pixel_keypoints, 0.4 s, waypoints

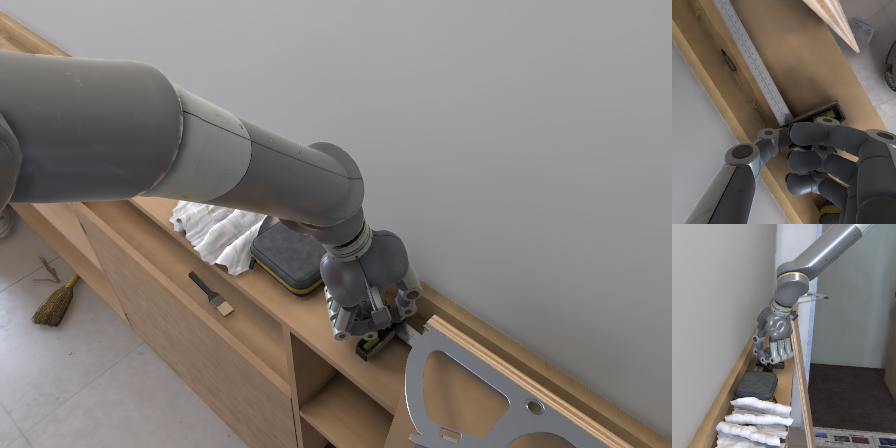R 86 127 780, 39 59 70, -91 39 17, 0, tips 0 0 176, 30 14 132, 0 15 132, -30 14 132. Camera 683, 0 -70 -71

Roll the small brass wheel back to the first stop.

R538564498572625498559634498t500500500i500500500m500500500r500500501
